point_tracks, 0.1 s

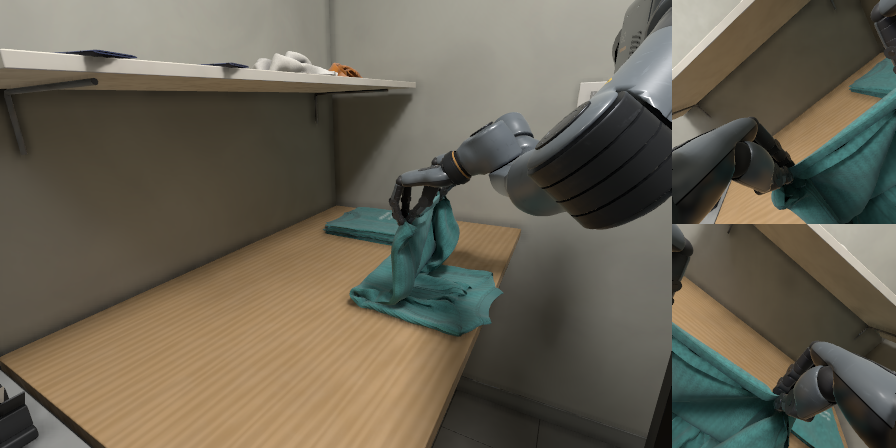R 259 -79 958, -23 87 44, -82 -42 39, 0, tips 14 37 124, 24 50 125, 6 52 126, -13 47 120. L 150 -16 788, -23 87 44, 83 41 -38, 0, tips 15 -41 124, 24 -53 126, 6 -54 126, -13 -48 121. Base. Camera 1251, -3 -95 -31
0: (453.2, 147.6, 0.905)
1: (439.3, 193.7, 0.954)
2: (432.1, 190.7, 0.961)
3: (0.014, 0.037, 0.124)
4: (0.024, 0.050, 0.125)
5: (0.006, 0.052, 0.126)
6: (-0.013, 0.047, 0.120)
10: (425.0, 162.4, 0.735)
11: (410.4, 217.6, 0.784)
12: (401.9, 213.8, 0.791)
13: (0.015, -0.041, 0.124)
14: (0.024, -0.053, 0.126)
15: (0.006, -0.054, 0.126)
16: (-0.013, -0.048, 0.121)
base: (0.000, 0.000, 0.000)

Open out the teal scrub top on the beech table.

0: (444.9, 142.2, 0.912)
1: (432.4, 188.5, 0.960)
2: (425.2, 185.7, 0.968)
3: (0.023, 0.080, 0.100)
4: (0.022, 0.026, 0.112)
5: (0.006, 0.038, 0.118)
6: (-0.012, 0.047, 0.120)
10: (415.1, 155.5, 0.742)
11: (402.2, 211.0, 0.790)
12: (393.8, 207.5, 0.798)
13: (0.024, -0.081, 0.100)
14: (0.022, -0.025, 0.112)
15: (0.006, -0.039, 0.118)
